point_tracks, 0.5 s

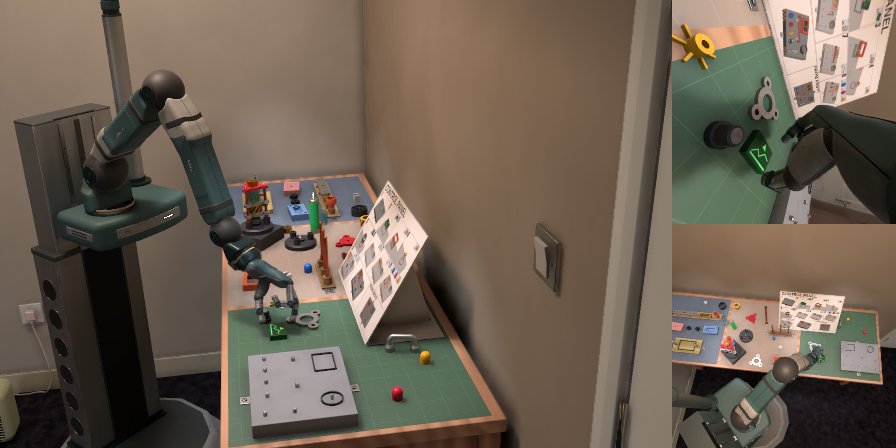R -135 217 1716, 6 97 -24, 100 -6 3, 35, tips 15 12 125, 15 81 125, 6 44 74. Base. Camera 867, -4 -93 -36
0: (274.5, 265.5, 1.745)
1: (264.8, 317.0, 1.715)
2: (288.5, 315.6, 1.717)
3: (0.015, 0.012, 0.125)
4: (0.015, 0.081, 0.125)
5: (0.006, 0.044, 0.074)
base: (0.000, 0.000, 0.000)

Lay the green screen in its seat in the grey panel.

0: (275.4, 278.5, 1.757)
1: (265.9, 329.9, 1.727)
2: (289.5, 328.5, 1.729)
3: (0.016, 0.013, 0.125)
4: (0.016, 0.081, 0.125)
5: (0.006, 0.043, 0.074)
